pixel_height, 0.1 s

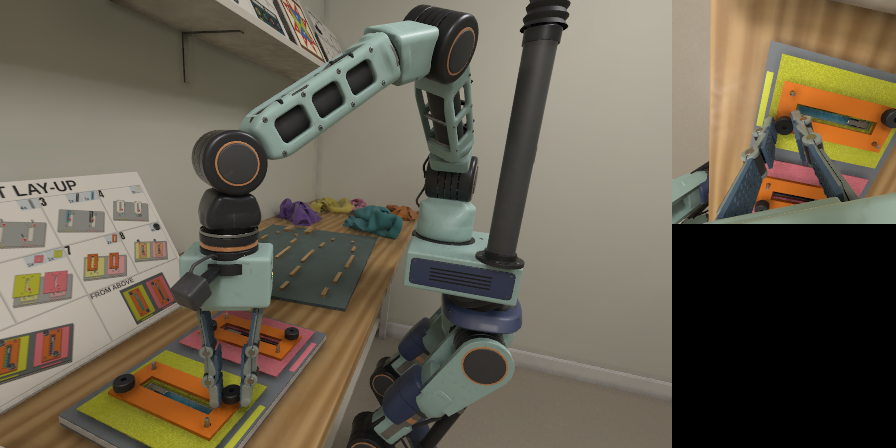R -113 310 361, 0 100 -1, -99 0 -13, 23. Base. Camera 359, 2 24 97, 100 -6 0

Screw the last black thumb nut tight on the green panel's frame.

R231385049501555500494
